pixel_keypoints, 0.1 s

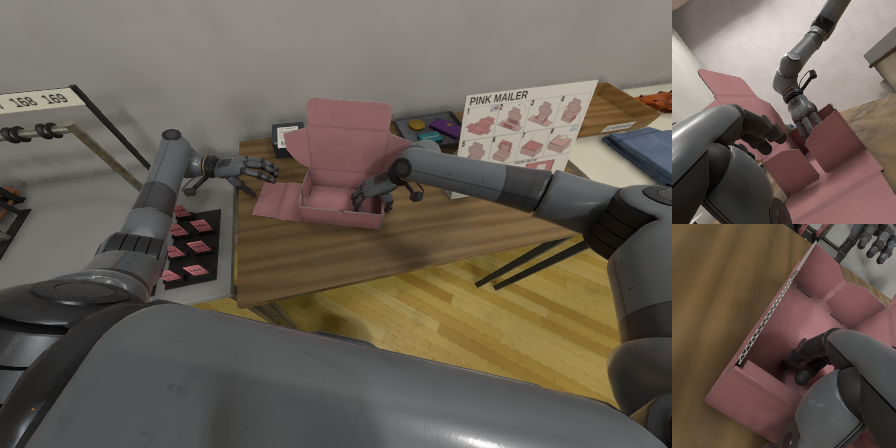R 118 -50 703, 11 53 84, -98 -9 19, 77, tips 17 6 124, 29 102 124, 6 96 123, -16 88 121. L -231 -119 700, 68 42 60, -73 34 59, 96, tips 17 13 121, 29 -106 123, 6 -107 125, -18 -108 121. Base. Head 12 58. Camera 1371, 0 -53 -85

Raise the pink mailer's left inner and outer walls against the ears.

R537443531551483522526481524t500505500i499491502m500492502r500501500 L390409510417452508437429509t501500500i500499500m500500500r500500500 B500500500
